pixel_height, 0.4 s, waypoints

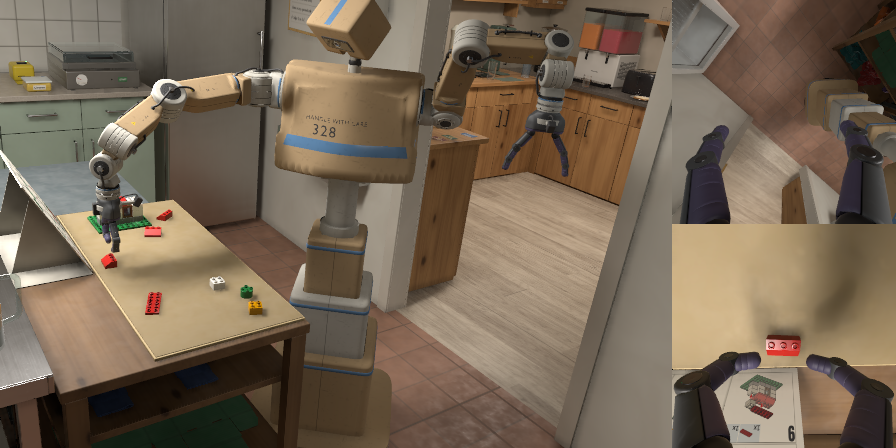R -534 772 1556, 0 100 1, 51 0 -86, 47, tips 0 -32 130, 0 31 130. L 548 448 1550, 0 100 0, -99 0 11, 126, tips 0 75 146, 0 -74 147. Base. Camera 831, 3 38 92, 100 -9 0

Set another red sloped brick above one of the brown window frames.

R111257029499500501501t500500500i500501500 L535167383 B500500500
